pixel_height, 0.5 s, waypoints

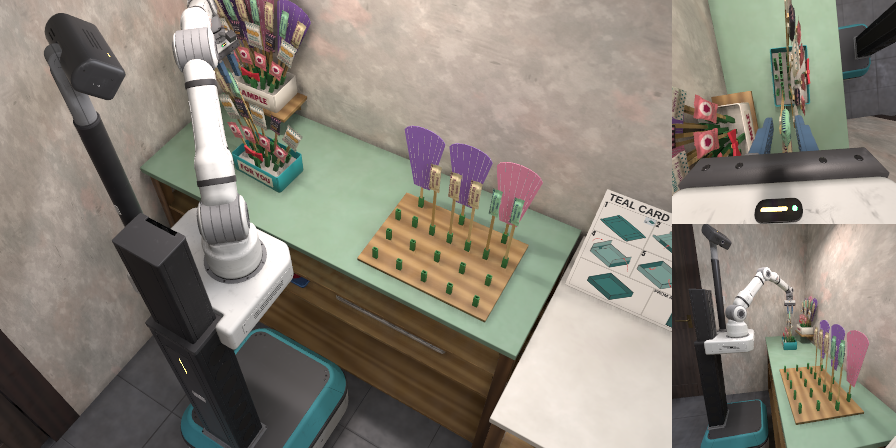R -382 1237 1586, 23 96 -16, -60 1 -80, 31. Base. Camera 1566, -4 78 63, 100 5 0

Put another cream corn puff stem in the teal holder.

R230063375500500501507 B500500500
